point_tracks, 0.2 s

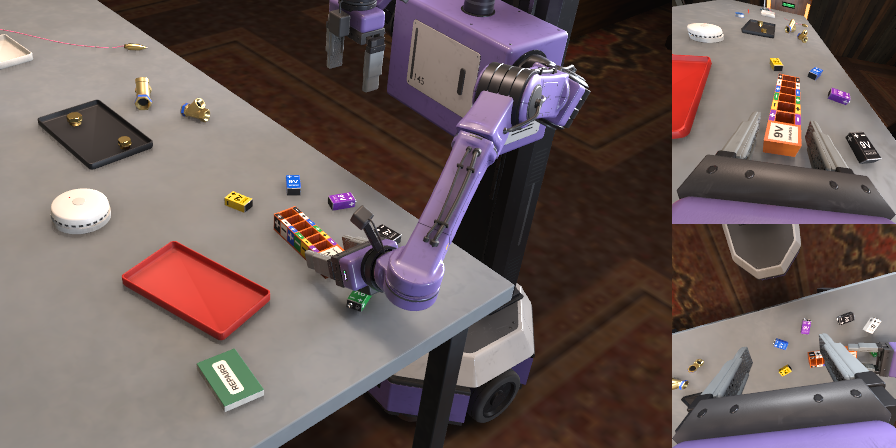R 28 -266 1396, -6 80 60, 59 51 -63, 94. L -8 46 1302, -57 -15 81, 80 -32 50, 64. Camera 853, 6 -80 -60
0: (356.1, 4.5, 1.324)
1: (332.2, 58.2, 1.432)
2: (371.3, 83.8, 1.360)
10: (374.8, 265.1, 1.205)
11: (350.6, 242.7, 1.323)
12: (309.0, 260.0, 1.281)

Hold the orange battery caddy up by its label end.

0: (356.2, 4.4, 1.324)
1: (332.2, 58.0, 1.432)
2: (371.4, 83.6, 1.360)
10: (374.9, 265.1, 1.205)
11: (342.4, 246.2, 1.315)
12: (317.7, 256.5, 1.290)
